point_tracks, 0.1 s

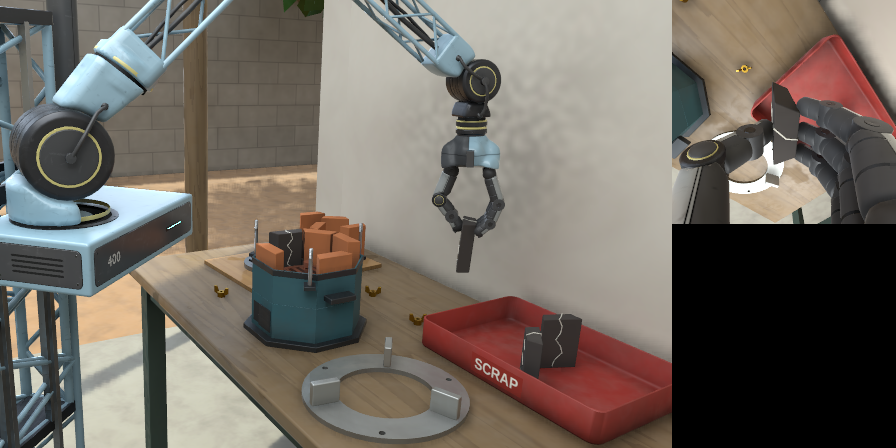R 265 -3 1333, 2 97 23, 98 3 -20, 20, tips 0 -21 174, 30 22 177, 0 22 177, -30 22 177. Base. Camera 576, 5 -96 -26
0: (469.3, 161.8, 1.305)
1: (457.2, 221.1, 1.337)
2: (477.6, 221.7, 1.329)
3: (0.000, -0.021, 0.174)
4: (0.030, 0.022, 0.177)
5: (0.000, 0.022, 0.177)
6: (-0.030, 0.022, 0.177)
base: (0.000, 0.000, 0.000)

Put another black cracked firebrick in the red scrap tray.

0: (494.8, 181.8, 1.307)
1: (486.6, 240.7, 1.338)
2: (499.5, 241.0, 1.333)
3: (0.000, 0.000, 0.165)
4: (0.030, 0.009, 0.173)
5: (0.000, 0.009, 0.173)
6: (-0.030, 0.009, 0.173)
